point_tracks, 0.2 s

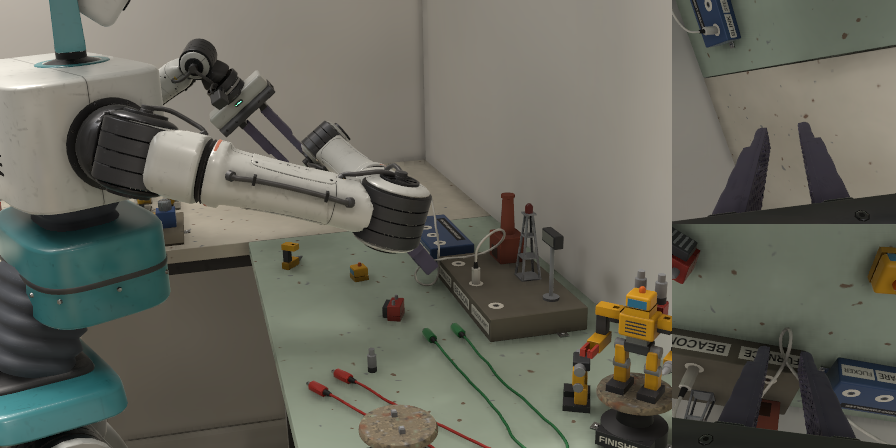R 145 60 1396, 62 69 37, -22 -29 93, 31. L -88 -139 1683, 65 65 39, -74 65 16, 31. Base. Camera 1348, -5 -95 -31
0: (379.3, 208.4, 1.352)
1: (428.2, 264.8, 1.372)
2: (418.3, 254.5, 1.420)
10: (248.6, 110.3, 1.636)
11: (281.2, 161.2, 1.687)
12: (300.0, 144.2, 1.679)
base: (0.000, 0.000, 0.000)

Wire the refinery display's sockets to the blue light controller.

0: (379.1, 208.3, 1.352)
1: (424.9, 261.5, 1.387)
2: (421.0, 257.5, 1.405)
10: (248.5, 110.3, 1.635)
11: (281.1, 161.3, 1.687)
12: (299.9, 144.3, 1.679)
